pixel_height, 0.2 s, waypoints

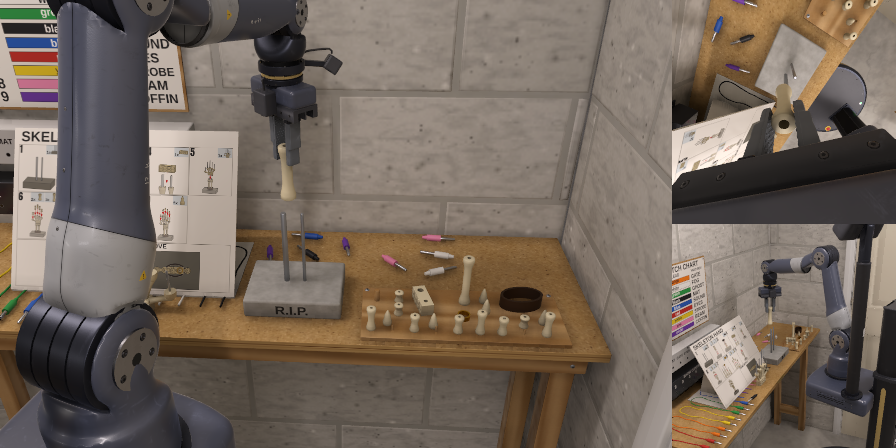R -84 397 914, 0 100 0, 65 0 -76, 25. Base. Camera 674, 0 50 87, 100 1 0

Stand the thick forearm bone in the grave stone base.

R280164262500500500476 B500499500
